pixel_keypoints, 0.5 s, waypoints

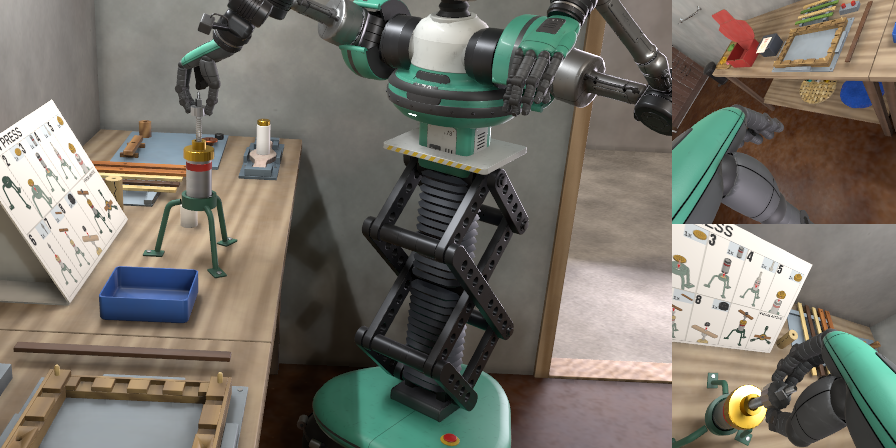R -260 -222 1590, -5 94 34, -87 -21 45, 23, tips 13 25 124, 23 64 125, 6 61 125, -10 43 56, -22 42 51. L 308 -197 1345, -5 94 35, 65 -23 73, 96, tips 15 12 123, 21 -106 124, 4 -106 125, -13 -107 122, -28 -104 102. Base. Camera 1472, 5 -93 -35

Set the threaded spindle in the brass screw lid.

R363229498368328498360323498t505511497i499493498m500493497r500500500l500500500 L701203499707310499672324499 B500500500
